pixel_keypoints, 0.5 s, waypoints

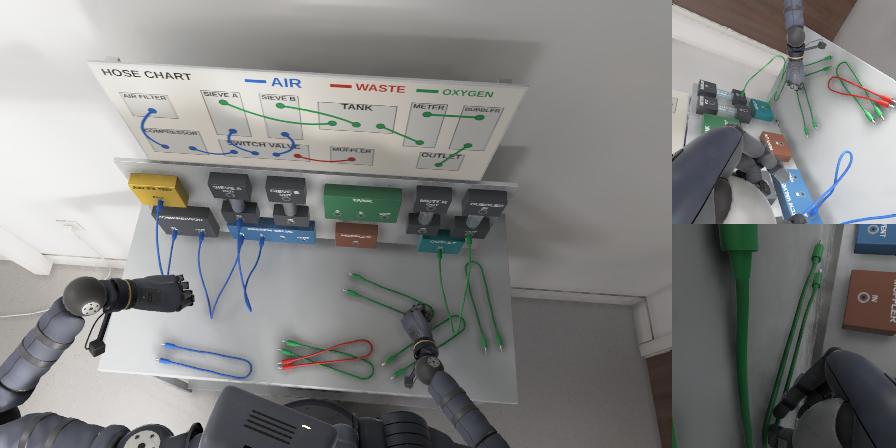R 258 265 1451, 54 -27 80, -74 -61 28, 0, tips 15 36 124, 16 57 126, 6 43 74, -10 40 66, -22 39 60. L -351 160 1107, 6 0 100, -99 -10 6, 19, tips 15 -23 124, 15 -71 125, 6 -43 74, -10 -40 66, -21 -39 59. Base. Camera 1442, -1 -42 -91

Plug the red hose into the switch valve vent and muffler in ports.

R570684488593663486589655486t500500500i500499499m500500500r500500500l500500500 L321618500t501501500i500500500m500500500r500500500l500500500 B500500500
